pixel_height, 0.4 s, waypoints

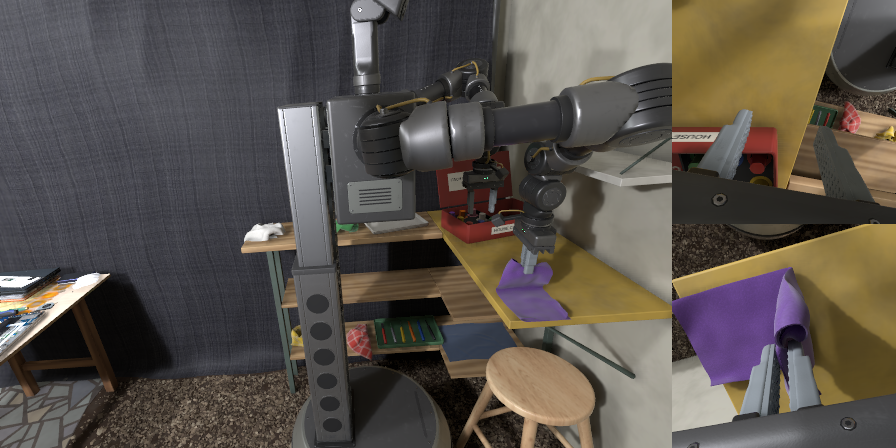R 452 459 788, 0 99 10, 3 -10 99, 9. L 432 387 1049, 0 100 0, -100 0 0, 55. Base. Camera 548, -3 36 93, 100 8 0

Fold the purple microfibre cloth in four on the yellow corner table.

R530273082504500500496 B500500500
